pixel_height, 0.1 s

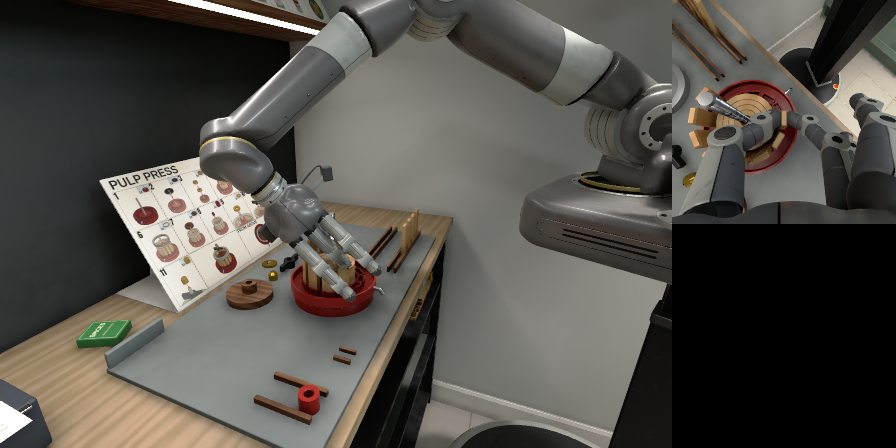R 3 305 631, 62 76 18, 32 -3 -95, 3, tips 0 -15 175, 30 94 176, 0 12 177, -30 95 176. Base. Camera 429, -1 35 94, 100 2 0

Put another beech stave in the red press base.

R340256125500500500497t500510496m500484493r500500500 B500500500
